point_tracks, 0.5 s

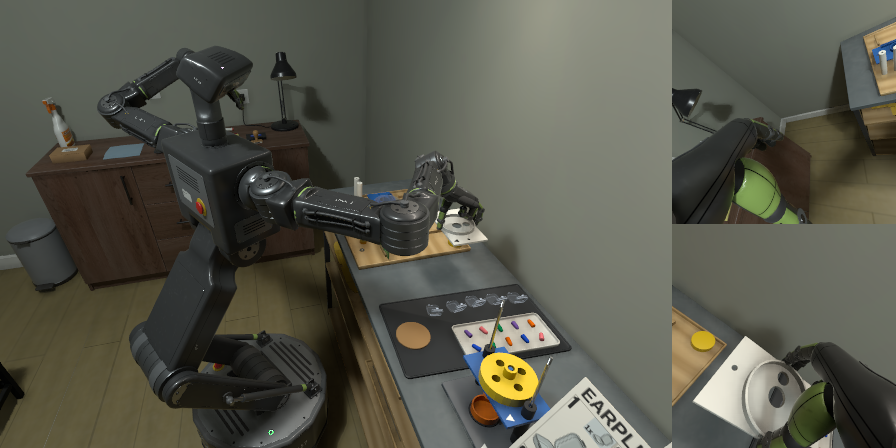R 346 -4 1097, 5 84 54, 97 -16 17, 91, tips 15 -6 124, 24 101 125, 6 101 125, -10 42 56, -22 41 51. L -416 -437 1477, 3 84 54, -73 39 -56, 96, tips 15 12 123, 21 -106 124, 4 -106 125, -13 -107 122, -28 -104 102. Base. Camera 815, -3 -84 -55
0: (461.7, 184.1, 1.032)
1: (438.1, 224.9, 1.088)
2: (474.1, 218.6, 1.106)
3: (0.015, -0.006, 0.124)
4: (0.024, 0.101, 0.125)
5: (0.006, 0.101, 0.125)
6: (-0.010, 0.042, 0.056)
7: (-0.022, 0.041, 0.051)
10: (220.9, 76.5, 1.412)
11: (213.1, 112.6, 1.445)
12: (240.0, 105.9, 1.510)
13: (0.015, 0.012, 0.123)
14: (0.021, -0.106, 0.124)
15: (0.004, -0.106, 0.125)
16: (-0.013, -0.107, 0.122)
17: (-0.028, -0.104, 0.102)
base: (0.000, 0.000, 0.000)

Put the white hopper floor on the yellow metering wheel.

0: (477.6, 190.9, 0.910)
1: (452.8, 236.1, 0.966)
2: (487.7, 229.8, 0.982)
3: (0.016, 0.014, 0.127)
4: (0.023, 0.089, 0.127)
5: (0.007, 0.092, 0.126)
7: (-0.021, 0.041, 0.051)
10: (220.8, 76.5, 1.412)
11: (213.0, 112.5, 1.445)
12: (239.9, 105.9, 1.509)
